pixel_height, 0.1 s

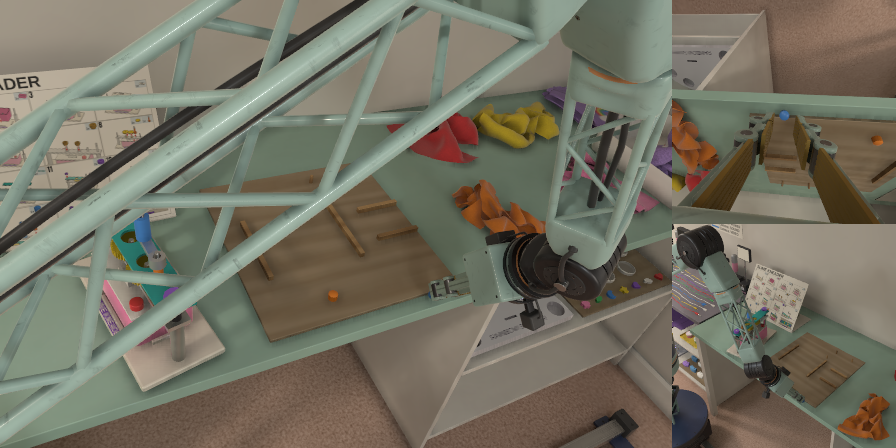R 311 714 667, -17 83 54, -95 1 -31, 33. Base. Camera 780, 10 66 75, 99 -14 0

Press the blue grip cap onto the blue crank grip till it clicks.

R447289061500501499500 B500500500
